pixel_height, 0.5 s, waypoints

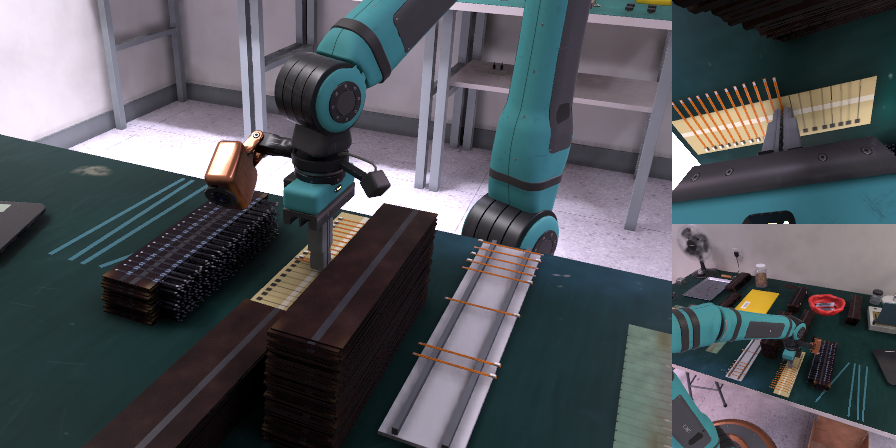R -15 455 765, 0 100 0, -43 0 -90, 2. Camera 470, 1 47 88, 100 -1 0

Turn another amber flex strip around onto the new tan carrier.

R320258015500500500508
